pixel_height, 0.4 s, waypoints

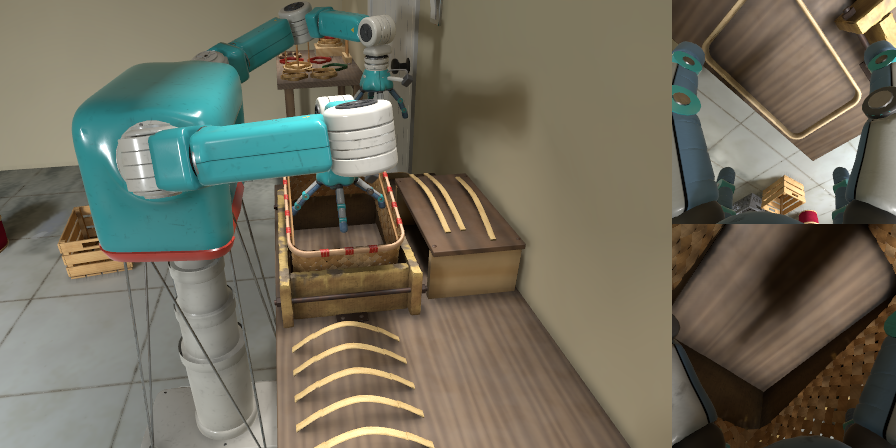R -10 497 925, 0 100 -3, -99 -1 -11, 126, tips 0 -93 107, 103 0 102, 0 94 110, -103 0 102. L 92 399 1262, 0 100 0, 17 0 -99, 126, tips 0 78 120, 78 0 120, 0 -77 120, -77 0 120. Base. Camera 628, -2 49 87, 100 3 0

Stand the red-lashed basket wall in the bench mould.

R337230086498499501500t500480477i502500497m500528448r498500497 L375117228500500500500t500500499i500500500m500500500r500500500 B500500500
